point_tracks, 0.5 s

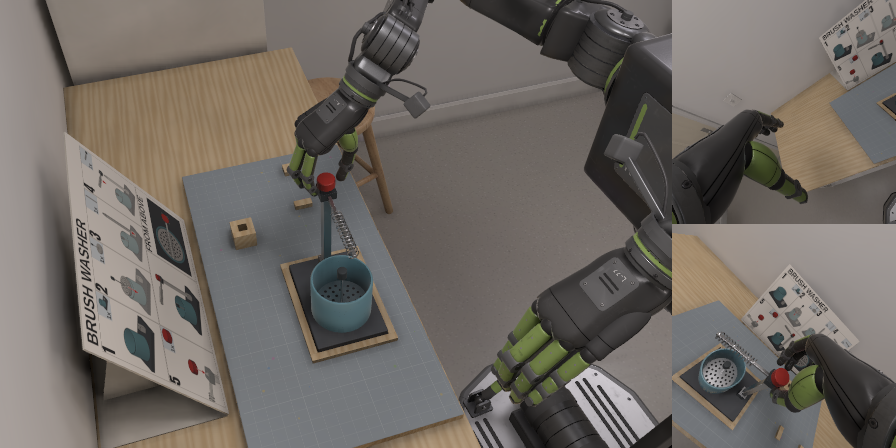R -15 -68 1067, -3 67 74, -87 35 -35, 35, tips 15 22 124, 24 72 125, 6 72 125, -10 40 62, -22 40 56. L 218 127 705, 0 67 75, 93 -28 25, 96, tips 15 12 123, 21 -106 124, 4 -106 125, -13 -107 122, -28 -104 102. Camera 1010, 0 -67 -75
0: (326.7, 115.7, 0.978)
1: (341.1, 172.3, 1.077)
2: (309.1, 184.2, 1.058)
3: (0.015, 0.022, 0.124)
4: (0.024, 0.072, 0.125)
5: (0.006, 0.072, 0.125)
6: (-0.010, 0.040, 0.062)
7: (-0.022, 0.040, 0.056)
10: (585.8, 276.8, 0.615)
11: (602.0, 331.5, 0.720)
12: (503.3, 369.7, 0.690)
13: (0.015, 0.012, 0.123)
14: (0.021, -0.106, 0.124)
15: (0.004, -0.106, 0.125)
16: (-0.013, -0.107, 0.122)
17: (-0.028, -0.104, 0.102)

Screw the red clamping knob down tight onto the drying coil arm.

0: (324.4, 114.4, 0.979)
1: (328.5, 166.1, 1.085)
2: (321.1, 190.6, 1.048)
3: (0.015, 0.021, 0.124)
6: (-0.010, 0.040, 0.066)
7: (-0.022, 0.040, 0.058)
10: (585.3, 277.3, 0.615)
11: (601.5, 332.0, 0.720)
12: (502.8, 370.1, 0.690)
